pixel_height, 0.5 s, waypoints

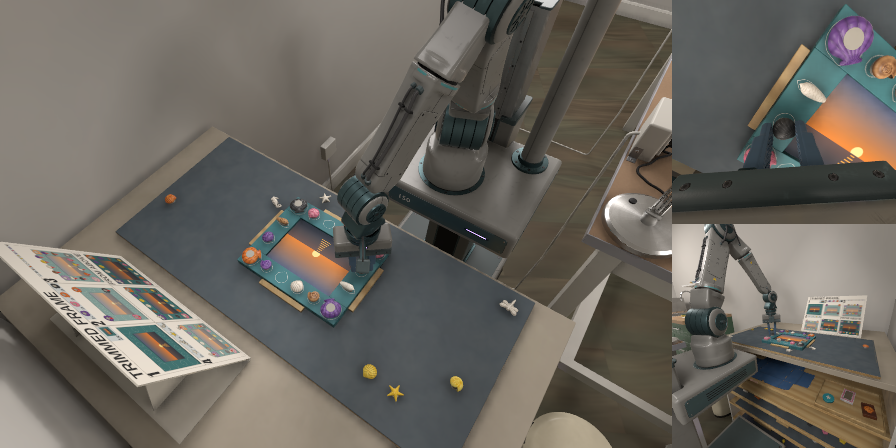R 22 810 464, 0 100 -1, -100 0 -6, 25. Base. Camera 864, -3 82 58, 100 4 0

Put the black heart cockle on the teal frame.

R361267042500500500516 B500500500
